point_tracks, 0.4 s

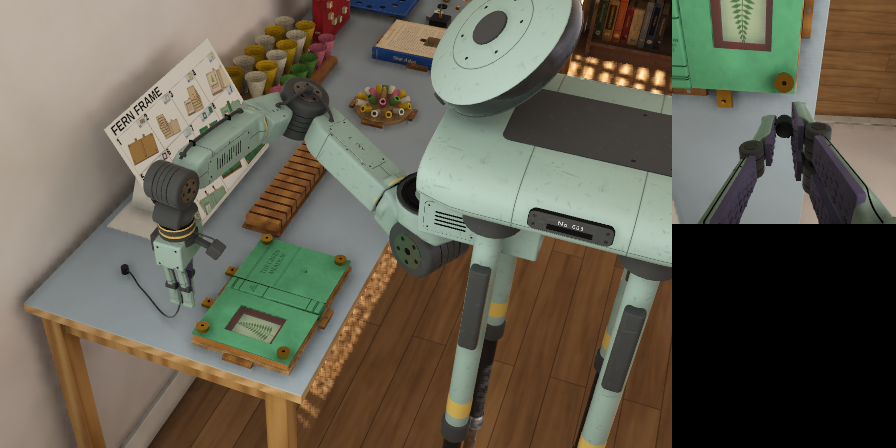R -273 125 1587, -2 77 63, -33 59 -73, 13. Base. Camera 1220, 1 -77 -63
0: (178.1, 241.6, 1.511)
1: (188.6, 285.8, 1.599)
2: (180.2, 297.8, 1.575)
base: (0.000, 0.000, 0.000)

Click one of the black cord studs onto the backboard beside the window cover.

0: (175.1, 220.9, 1.560)
1: (186.2, 266.4, 1.645)
2: (176.8, 274.8, 1.627)
